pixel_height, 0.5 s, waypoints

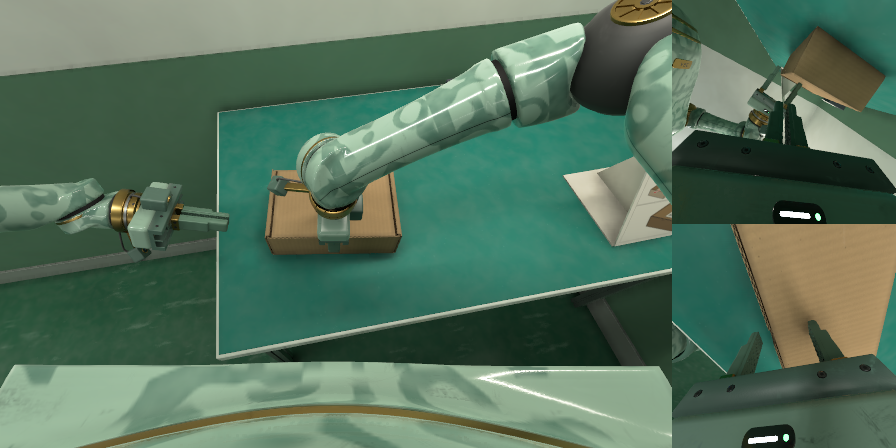R -3 508 278, 0 99 15, 0 -15 99, 65. L -195 459 264, 97 25 1, -7 26 96, 5. Base. Camera 593, 0 87 49, 100 0 0

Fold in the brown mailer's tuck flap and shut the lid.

R341215113499500500499 L239201137508505515495 B500500500
